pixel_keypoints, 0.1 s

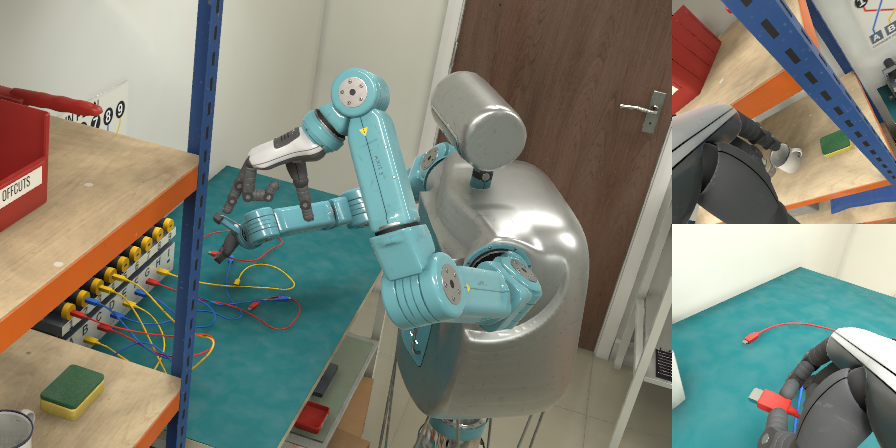R -281 80 2161, -62 67 42, 14 -43 89, 4, tips 19 33 106, 19 59 108, 7 45 62. L -99 -20 1314, -14 88 46, 99 9 14, 72, tips 15 12 123, 16 -105 124, 6 -44 74. Base. Camera 1938, 14 -88 -46

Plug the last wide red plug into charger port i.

R406511487377561493381556490t501516490i503482487m500500500 L441365500464483500398474500t500500500i500500500m500500500 B500500500
